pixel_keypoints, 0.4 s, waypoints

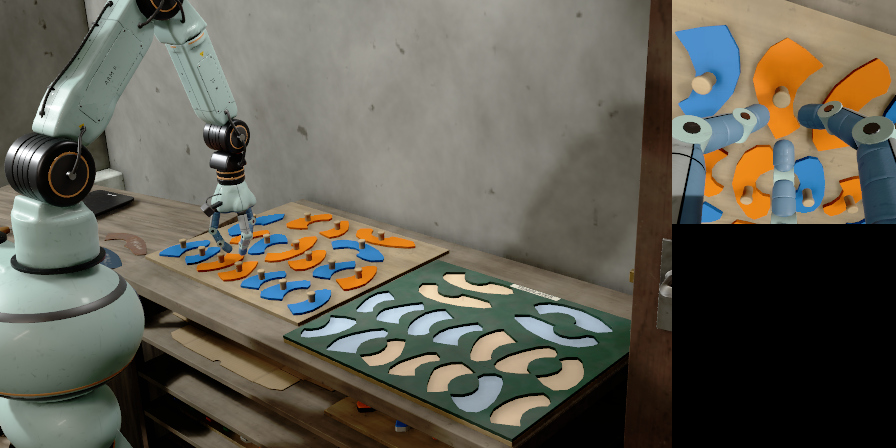R -213 48 1999, 6 93 36, -49 -29 82, 26, tips 0 -21 146, 18 10 146, -18 10 146. Base. Camera 817, -6 -93 -36

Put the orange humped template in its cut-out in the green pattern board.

R395459498404541499397532497t500500500i500500500m500500500 B500500500
